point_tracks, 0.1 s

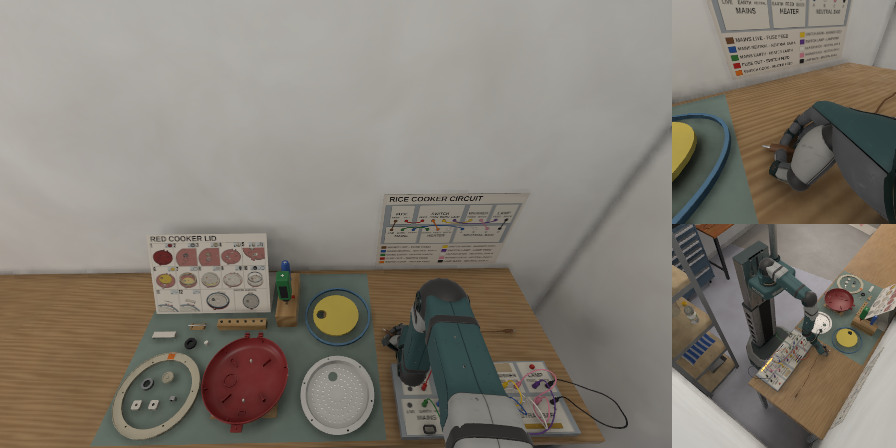R 187 386 1097, -48 20 86, 73 -45 51, 1, tips 18 33 107, 19 54 108, 7 44 69. Base. Camera 1015, 0 -75 -66
0: (411.4, 336.2, 0.994)
1: (386.1, 334.2, 1.092)
2: (390.0, 330.4, 1.103)
3: (0.018, 0.033, 0.107)
4: (0.019, 0.054, 0.108)
5: (0.007, 0.044, 0.069)
base: (0.000, 0.000, 0.000)

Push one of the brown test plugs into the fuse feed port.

0: (411.2, 336.0, 0.995)
1: (386.1, 334.1, 1.093)
2: (389.7, 330.4, 1.103)
3: (0.019, 0.046, 0.100)
4: (0.022, 0.040, 0.098)
5: (0.007, 0.044, 0.068)
